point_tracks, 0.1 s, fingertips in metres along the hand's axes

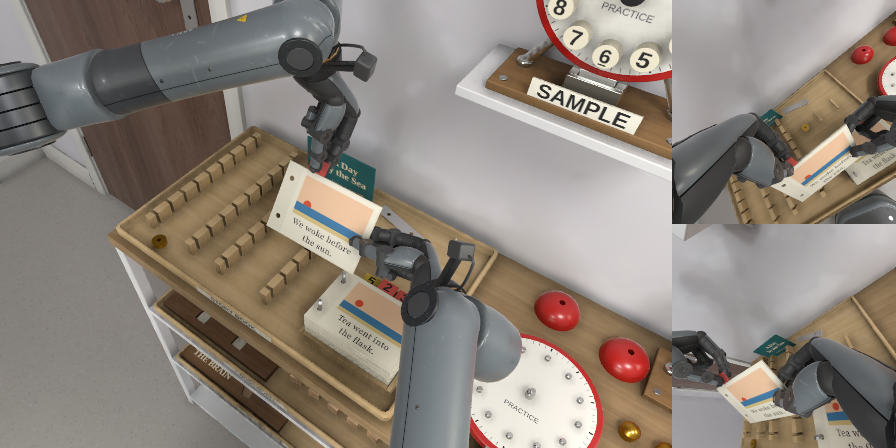R 38 23 702, -85 -31 43, 51 -22 84, 5, tips 17 36 123, 24 57 125, 6 58 124, -13 40 66. L -22 -86 710, -30 87 40, -50 21 -84, 0, tips 17 -41 123, 24 -55 124, 6 -53 124, -14 -43 56. Base. Camera 727, 2 -66 -75
0: (446.4, 271.1, 0.651)
1: (359.0, 242.5, 0.692)
2: (367.5, 237.9, 0.713)
3 thumb: (0.017, 0.036, 0.123)
4 index: (0.024, 0.057, 0.125)
5 middle: (0.006, 0.058, 0.124)
6 ring: (-0.013, 0.040, 0.066)
10: (345.8, 74.9, 0.663)
11: (314.9, 161.5, 0.702)
12: (322.6, 159.9, 0.719)
13 thumb: (0.017, -0.041, 0.123)
14 index: (0.024, -0.055, 0.124)
15 middle: (0.006, -0.053, 0.124)
16 ring: (-0.014, -0.043, 0.056)
base: (0.000, 0.000, 0.000)

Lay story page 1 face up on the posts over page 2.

0: (445.1, 270.2, 0.651)
1: (358.8, 241.2, 0.695)
2: (365.7, 237.6, 0.712)
3 thumb: (0.017, 0.040, 0.123)
4 index: (0.024, 0.052, 0.125)
5 middle: (0.006, 0.054, 0.124)
10: (345.9, 74.7, 0.663)
11: (315.0, 161.2, 0.702)
12: (322.7, 159.6, 0.719)
13 thumb: (0.022, -0.072, 0.108)
14 index: (0.023, -0.038, 0.117)
15 middle: (0.006, -0.037, 0.115)
16 ring: (-0.013, -0.043, 0.056)
